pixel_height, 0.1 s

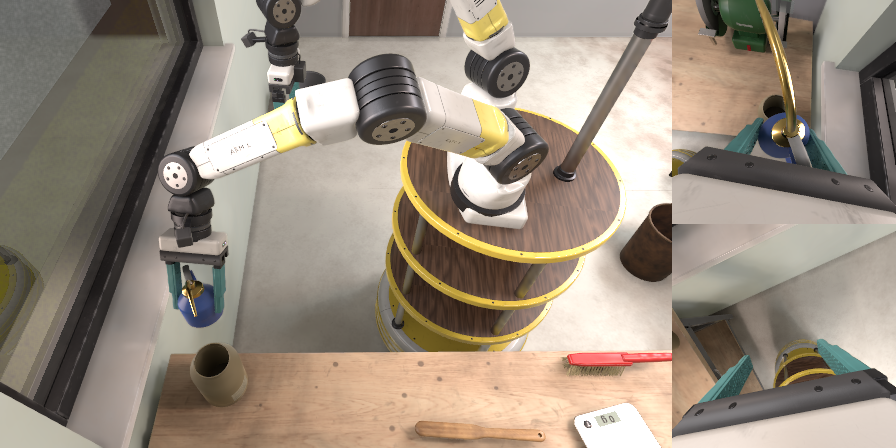R -109 636 855, 0 100 0, 16 0 99, 110. L -260 737 403, -5 87 -49, -99 1 10, 70. Camera 986, 0 78 63, 100 -1 0

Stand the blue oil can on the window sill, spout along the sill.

R288114350500500500500 L183285248499512501490
